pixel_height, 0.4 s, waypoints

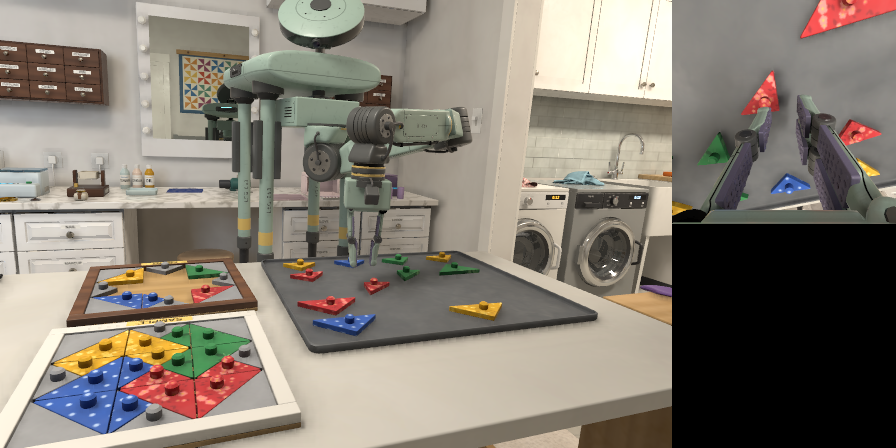R 62 221 831, -1 100 0, -100 -1 -4, 26. Base. Camera 293, 1 19 98, 100 -4 0

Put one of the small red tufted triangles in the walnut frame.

R374262057500501499500 B500500500
